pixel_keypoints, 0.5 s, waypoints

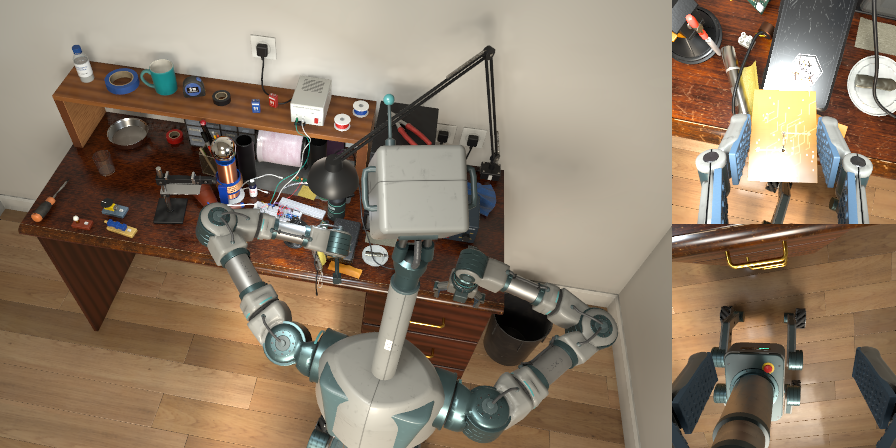R 329 205 1604, 1 48 88, 96 25 -15, 96. L -1 74 1765, -2 10 99, 100 3 2, 49. Base. Camera 1560, 3 -62 -78

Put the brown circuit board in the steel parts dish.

R626584500598601500639618500 L500531500508535500489535500 B468619487
